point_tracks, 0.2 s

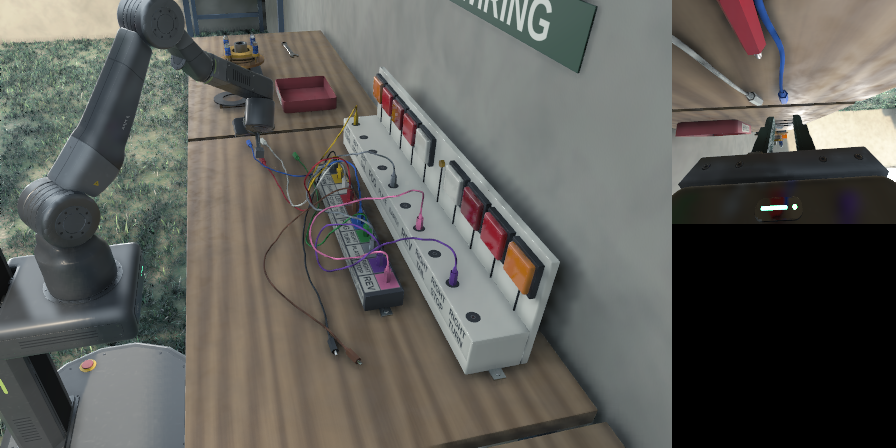R -262 -279 1580, -28 2 96, -94 20 -28, 25. Base. Camera 1520, 0 -82 -58
0: (253.7, 122.7, 1.465)
1: (255.8, 129.7, 1.587)
2: (241.1, 132.0, 1.574)
base: (0.000, 0.000, 0.000)

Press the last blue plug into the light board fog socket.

0: (253.8, 125.8, 1.472)
1: (255.9, 132.6, 1.594)
2: (241.2, 134.8, 1.581)
